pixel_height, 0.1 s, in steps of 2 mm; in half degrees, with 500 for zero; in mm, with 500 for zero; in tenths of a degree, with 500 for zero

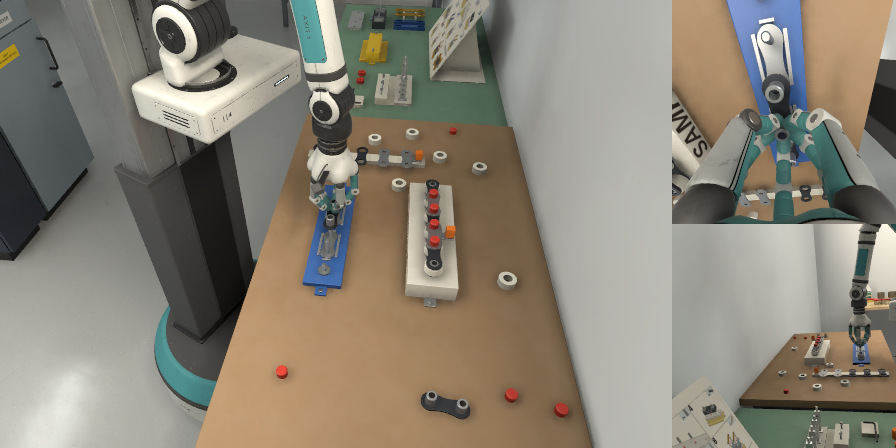R -10 700 803, 0 100 0, -33 0 94, 11, tips 0 -14 146, 12 -4 143, 7 10 146, -9 11 146, -15 -5 146. Base. Camera 1620, 0 69 72, 100 0 0

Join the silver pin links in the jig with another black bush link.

R332204457500500500489t499520487i483504489m484484485r513480484l526506482
